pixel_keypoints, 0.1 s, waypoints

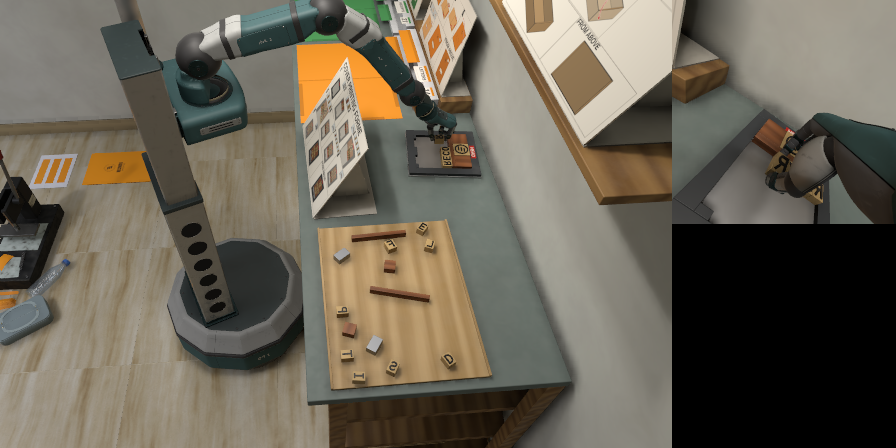R 337 -281 1675, 1 52 86, 100 3 -3, 15, tips 15 26 124, 15 66 125, 7 45 63. Base. Camera 1172, 0 -63 -77

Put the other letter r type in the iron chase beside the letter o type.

R607339510598376509604377509t500508499i501491499m500500500 B500500500
